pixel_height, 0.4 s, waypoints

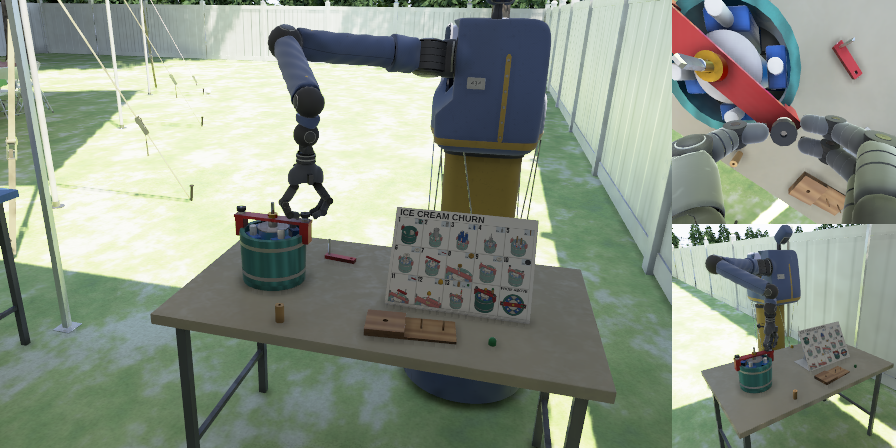R -87 596 1667, -2 100 4, 93 0 37, 35, tips 0 -30 159, 15 28 160, -15 28 160. Base. Camera 822, 0 35 94, 100 -1 0

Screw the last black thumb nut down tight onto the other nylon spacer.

R305216226502410496500t500500500i500500500m500500500 B500500500
